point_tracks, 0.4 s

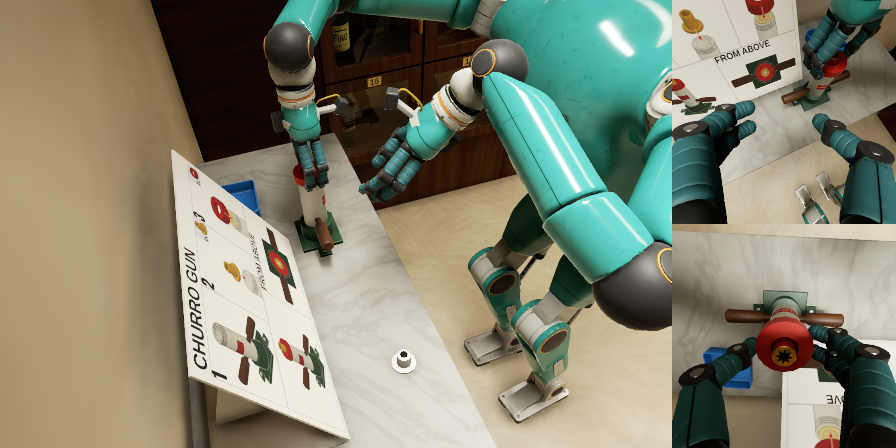R -49 -94 913, 9 72 69, 36 63 -69, 49, tips 0 -34 145, 12 32 147, -12 32 146. L 62 -76 777, -59 50 64, 19 -68 71, 59, tips 0 39 146, 12 -38 147, -12 -37 146. Base. Camera 711, -9 -72 -69
0: (298.5, 113.1, 0.829)
1: (301.6, 160.3, 0.936)
2: (313.9, 181.5, 0.889)
3: (0.000, -0.034, 0.145)
4: (0.012, 0.032, 0.147)
5: (-0.012, 0.032, 0.146)
10: (431.1, 125.5, 0.701)
11: (378.7, 158.5, 0.805)
12: (372.0, 190.2, 0.749)
13: (0.000, 0.039, 0.146)
14: (0.012, -0.038, 0.147)
15: (-0.012, -0.037, 0.146)
base: (0.000, 0.000, 0.000)

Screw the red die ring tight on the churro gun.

0: (298.6, 113.5, 0.829)
1: (315.2, 162.4, 0.929)
2: (299.9, 179.6, 0.897)
3: (0.000, -0.020, 0.142)
4: (0.012, 0.022, 0.144)
5: (-0.012, 0.022, 0.144)
10: (431.0, 125.5, 0.701)
11: (378.6, 158.5, 0.805)
12: (371.9, 190.2, 0.749)
13: (0.000, 0.039, 0.145)
14: (0.012, -0.038, 0.146)
15: (-0.012, -0.038, 0.146)
